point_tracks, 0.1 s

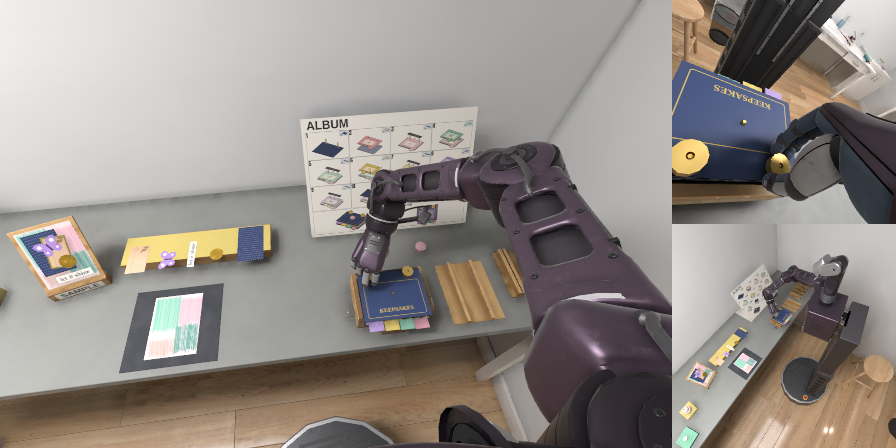R 81 110 717, 1 59 81, -39 75 -54, 20, tips 12 22 105, 20 53 106, 5 56 106, -8 34 56, -18 33 50. Base. Camera 1575, 0 -59 -81
0: (377.8, 244.1, 0.620)
1: (375.4, 266.4, 0.728)
2: (369.4, 281.7, 0.706)
3: (0.012, 0.022, 0.105)
4: (0.020, 0.053, 0.106)
5: (0.005, 0.056, 0.106)
6: (-0.008, 0.034, 0.056)
7: (-0.018, 0.033, 0.050)
base: (0.000, 0.000, 0.000)

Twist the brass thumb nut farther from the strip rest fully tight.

0: (377.9, 244.3, 0.621)
1: (374.5, 270.6, 0.723)
2: (370.3, 277.8, 0.713)
3: (0.015, 0.044, 0.097)
4: (0.018, 0.042, 0.102)
5: (0.005, 0.045, 0.101)
6: (-0.008, 0.034, 0.054)
7: (-0.018, 0.033, 0.049)
